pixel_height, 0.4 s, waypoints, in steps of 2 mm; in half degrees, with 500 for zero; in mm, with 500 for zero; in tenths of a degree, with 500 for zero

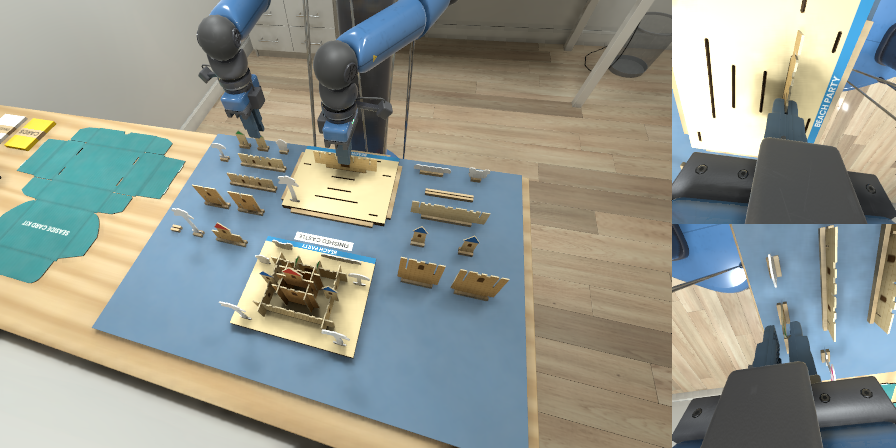R -251 520 610, 0 100 0, -27 0 -96, 15. L -30 533 509, 0 100 0, 27 0 96, 2. Base. Camera 1421, -8 85 52, 100 9 0

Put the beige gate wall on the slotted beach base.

R256132445500500500500 L344161437500500500498 B501500500
